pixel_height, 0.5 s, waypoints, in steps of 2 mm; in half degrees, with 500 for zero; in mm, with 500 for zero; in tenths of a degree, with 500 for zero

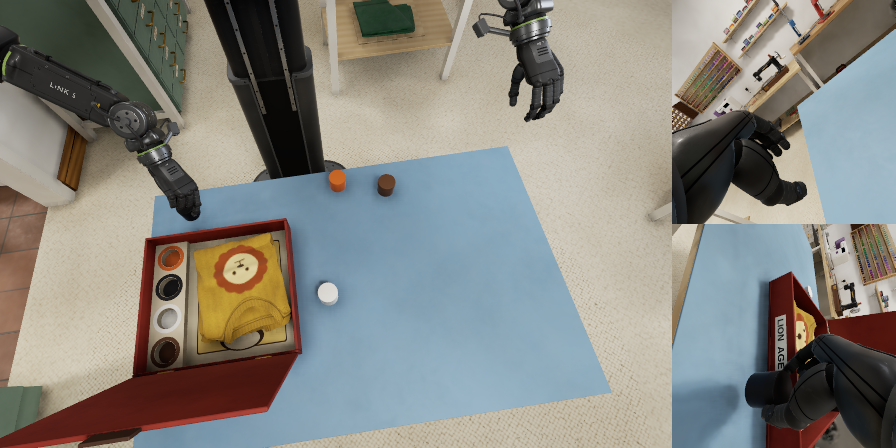R -360 663 339, -23 91 -35, 84 0 -55, 23, tips 13 14 104, 12 62 105, 5 38 52, -8 35 47, -18 35 43. L 340 526 470, 9 97 -24, -30 26 92, 40, tips 12 -13 104, 18 -66 105, 3 -66 105, -10 -66 102, -23 -68 92. Base. Camera 1529, -4 91 40, 100 4 0

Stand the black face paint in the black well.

R178198451500502500485t501515497i502485497m500500500r500500500l500500500 L521107501500500500499t500501500i500500500m500499500r500500500l500500501 B500500500
